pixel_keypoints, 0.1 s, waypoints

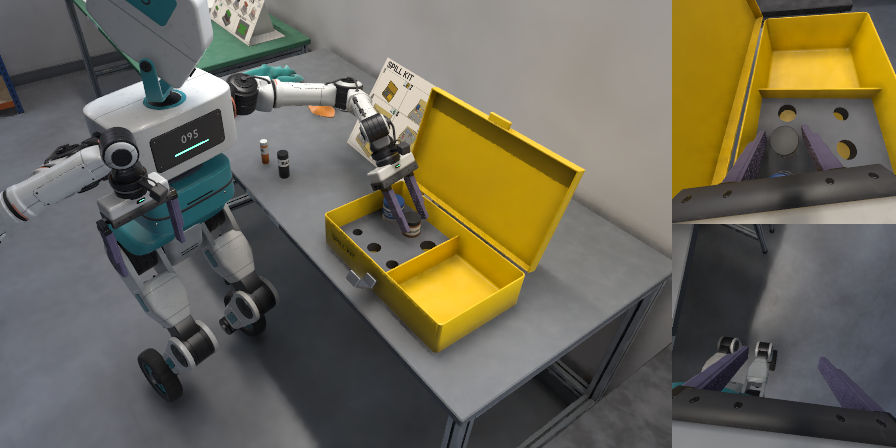R -387 60 1155, 1 76 65, -68 48 -55, 128. L 201 -8 1415, 41 89 22, -72 46 -52, 64. Base. Camera 994, -1 -76 -65

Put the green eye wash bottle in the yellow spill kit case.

R303475500 L557409485564484486586462486 B500500500
